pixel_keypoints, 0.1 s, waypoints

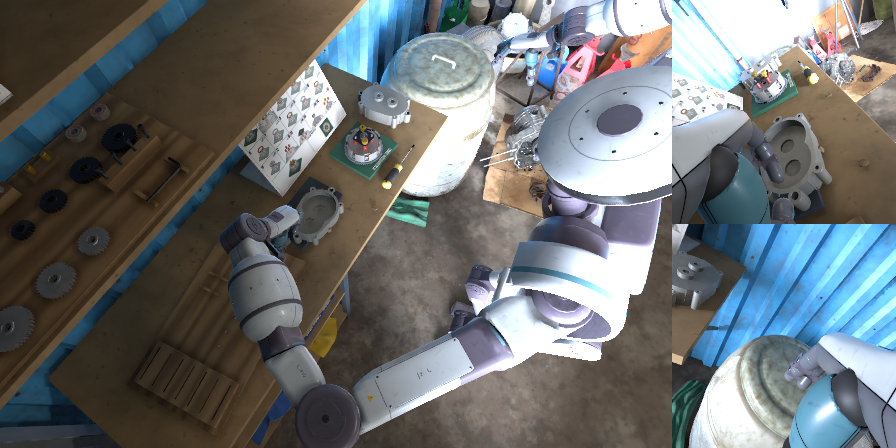R 613 -531 1368, 6 43 90, -68 -64 35, 119, tips 21 -14 152, 30 130 154, 6 130 155. L -135 37 1171, 5 42 90, -47 81 -35, 10, tips 24 -37 133, 26 -80 135, 9 -55 92. Base. Camera 1185, -5 -43 -90

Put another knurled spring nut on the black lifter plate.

R688226500692285500659255500t500500500 L433539495439565496441556494t501500500i500501500m500500499 B500499500
